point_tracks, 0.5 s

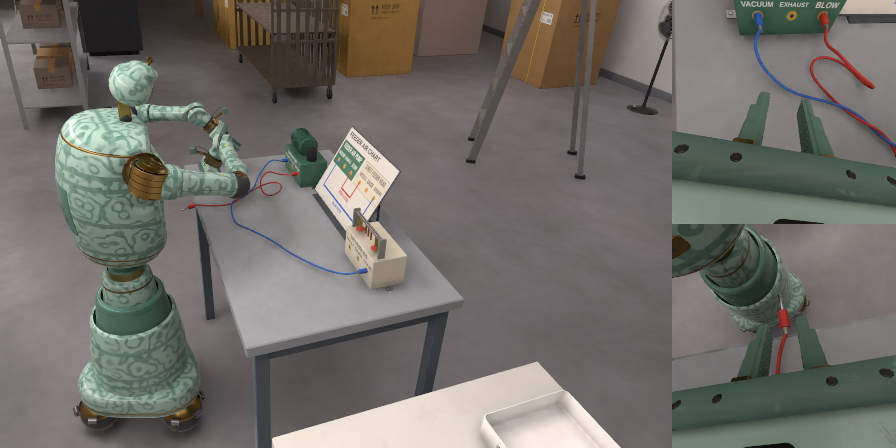R -540 -132 2094, -55 80 25, -36 -50 79, 28. L -417 -328 2295, 72 58 37, 2 52 -85, 32. Base. Camera 1072, 5 -85 -52
0: (210.3, 163.0, 2.063)
1: (196.0, 191.5, 2.075)
2: (194.1, 185.9, 2.113)
10: (213.4, 127.0, 2.250)
11: (235.4, 147.9, 2.273)
12: (237.1, 143.0, 2.316)
base: (0.000, 0.000, 0.000)

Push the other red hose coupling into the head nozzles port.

0: (206.5, 175.2, 2.078)
1: (192.3, 203.3, 2.091)
2: (190.4, 197.4, 2.129)
10: (213.3, 127.0, 2.249)
11: (235.4, 147.9, 2.272)
12: (237.1, 142.9, 2.316)
